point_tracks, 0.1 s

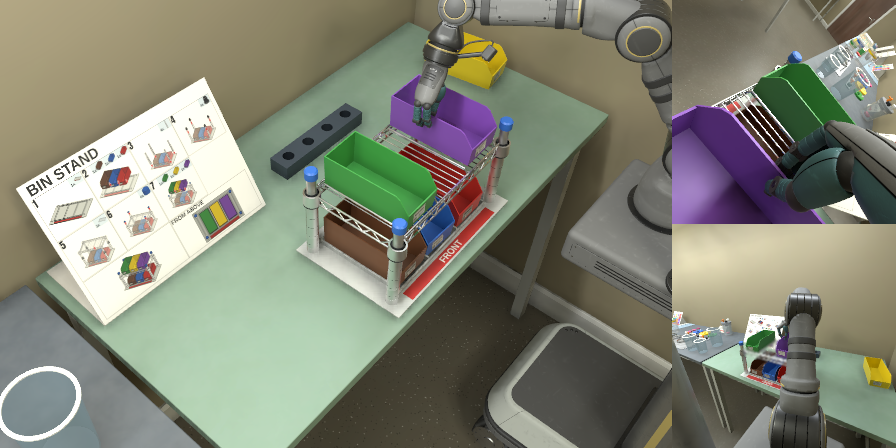R 176 -198 1390, 6 57 82, -58 69 -44, 0, tips 14 35 104, 18 44 105, 5 44 105. Base. Camera 1146, 1 -67 -74
0: (430.1, 72.7, 1.292)
1: (430.1, 116.1, 1.394)
2: (424.6, 122.7, 1.385)
3: (0.014, 0.035, 0.104)
4: (0.018, 0.044, 0.105)
5: (0.005, 0.044, 0.105)
base: (0.000, 0.000, 0.000)

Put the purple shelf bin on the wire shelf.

0: (429.5, 79.0, 1.302)
1: (429.5, 121.5, 1.404)
2: (424.1, 128.1, 1.396)
3: (0.018, 0.068, 0.082)
4: (0.015, 0.022, 0.092)
5: (0.004, 0.031, 0.097)
